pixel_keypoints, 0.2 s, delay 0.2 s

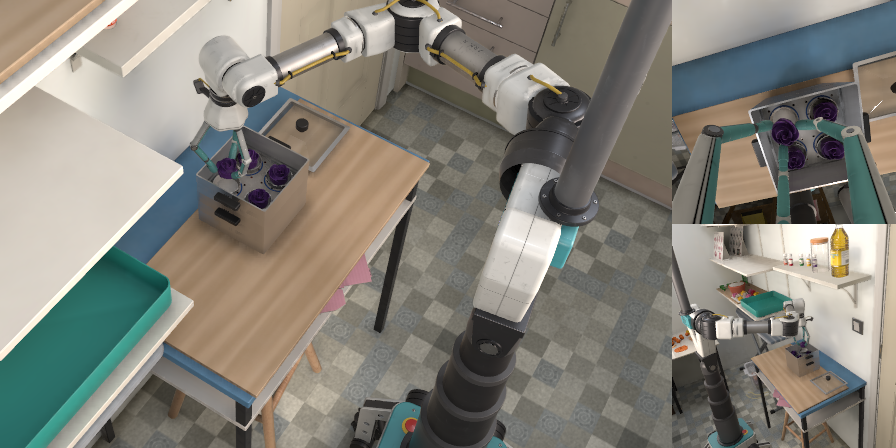R -226 -119 1910, -8 60 79, 97 -15 21, 38, tips 0 -25 199, 22 13 199, -22 11 199. Base. Camera 1640, 8 -60 -79

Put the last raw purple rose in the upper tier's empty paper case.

R390374517381433517402429515t500503500i497497499m505498499 B500500500
